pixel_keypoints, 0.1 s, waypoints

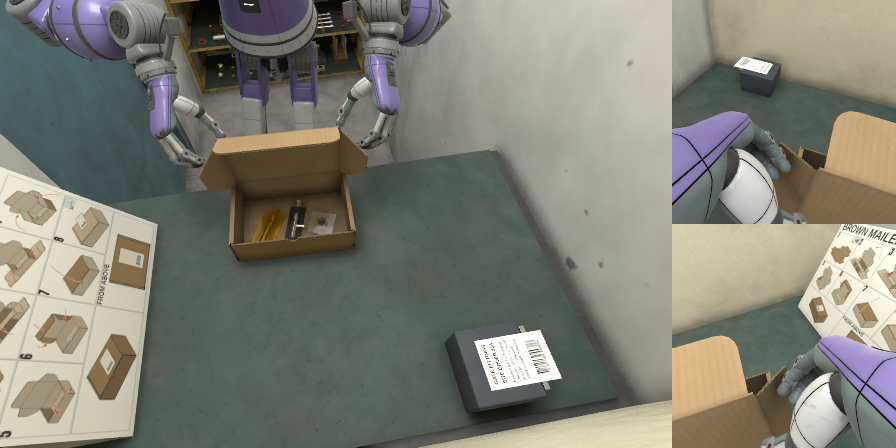R -236 -145 680, 65 48 59, -40 87 -28, 45, tips 15 17 125, 21 77 125, 4 77 125, -13 77 122. L 30 -176 691, -57 62 54, -60 -76 24, 44, tips 15 -17 124, 21 -76 125, 4 -76 126, -12 -77 121. Base. Camera 1557, -3 -53 -85

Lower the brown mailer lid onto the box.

R330322498397364498380410494t500500500i500500500m500500500r500500500 L540292492493354491511387491t500500501i500500501r500500500 B500500500
